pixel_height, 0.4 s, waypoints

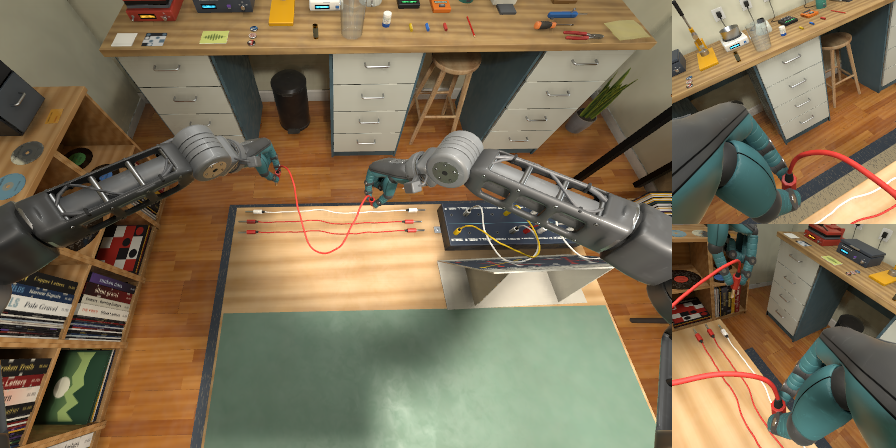R 88 558 324, -21 95 -23, -56 8 82, 2, tips 15 35 125, 16 59 126, 7 45 63, -10 43 55. L -150 562 399, 28 96 -6, -12 -3 -99, 2, tips 16 -35 124, 16 -59 126, 7 -45 63, -10 -43 56. Base. Head 0 65. Camera 837, 0 91 42, 100 0 0

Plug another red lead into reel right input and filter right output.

R362188320490491526498t502510497i501490497m500500500r500499501 L281156317499502472498t500491498i501509498m500500500r500500500 B500500500 E501500
